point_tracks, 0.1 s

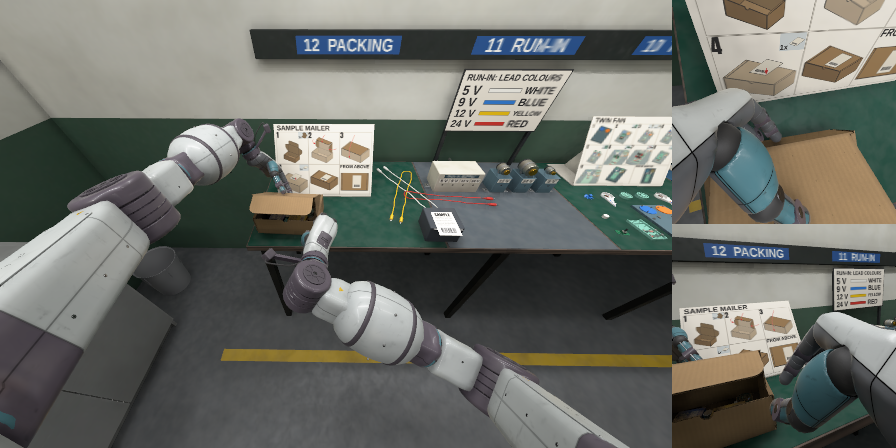R -71 14 687, -29 -5 95, 60 -79 14, 10, tips 21 37 153, 23 80 155, 9 54 93. L -192 -126 866, 53 85 0, -5 3 -100, 64, tips 22 -1 153, 21 -116 155, 9 -54 93. Base. Head 0 46. Camera 646, 0 -69 -72
0: (320.9, 230.9, 0.572)
1: (308.9, 231.3, 0.685)
2: (314.8, 223.7, 0.689)
3: (0.021, 0.037, 0.153)
4: (0.023, 0.080, 0.155)
5: (0.009, 0.054, 0.093)
10: (269.0, 164.0, 0.866)
11: (282.3, 189.0, 0.824)
12: (288.2, 191.5, 0.908)
13: (0.022, -0.001, 0.153)
14: (0.021, -0.116, 0.155)
15: (0.009, -0.054, 0.093)
base: (0.000, 0.000, 0.000)
head: (0.002, 0.802)

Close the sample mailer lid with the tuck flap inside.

0: (310.0, 226.6, 0.572)
1: (301.8, 231.6, 0.686)
2: (306.9, 223.4, 0.691)
10: (269.2, 164.1, 0.867)
11: (282.7, 188.9, 0.825)
12: (288.4, 191.5, 0.909)
13: (0.021, 0.000, 0.153)
14: (0.022, -0.115, 0.155)
15: (0.009, -0.055, 0.092)
